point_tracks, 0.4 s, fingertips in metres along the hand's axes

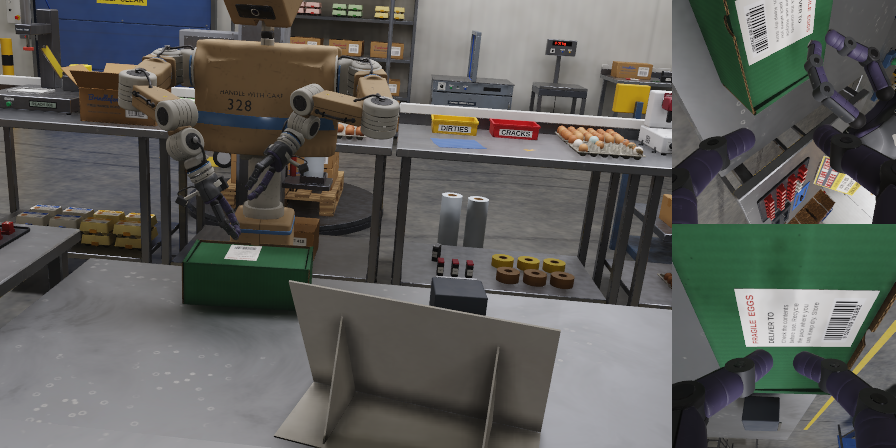R -240 18 1681, 45 85 26, 2 -31 95, 13, tips 0 -16 146, 0 14 147. L -214 -86 1784, -55 76 -35, 2 -40 -92, 40, tips 0 29 146, 0 -28 147. Base. Camera 693, 6 -95 -30
0: (209.1, 187.1, 1.649)
1: (233.1, 232.9, 1.665)
2: (235.3, 228.5, 1.697)
3 thumb: (0.000, -0.016, 0.146)
4 index: (0.000, 0.014, 0.147)
10: (277.8, 154.6, 1.826)
11: (249.3, 183.8, 1.757)
12: (251.3, 194.3, 1.812)
13 thumb: (0.000, 0.029, 0.146)
14 index: (0.000, -0.028, 0.147)
base: (0.000, 0.000, 0.000)

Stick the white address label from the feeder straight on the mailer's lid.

0: (214.8, 203.9, 1.653)
1: (239.0, 248.6, 1.675)
2: (240.3, 245.8, 1.694)
3 thumb: (0.000, -0.009, 0.146)
4 index: (0.000, 0.006, 0.147)
10: (277.8, 154.7, 1.826)
11: (249.2, 183.8, 1.757)
12: (251.3, 194.3, 1.812)
